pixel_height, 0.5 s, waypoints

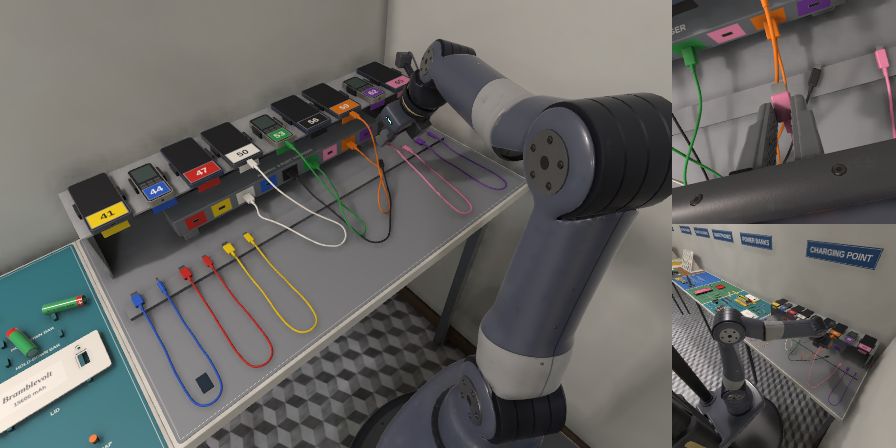R 94 475 689, -33 85 40, 77 0 63, 15. Base. Camera 597, -2 73 68, 100 2 0

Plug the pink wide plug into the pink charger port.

R354150089500500500485 B500500500
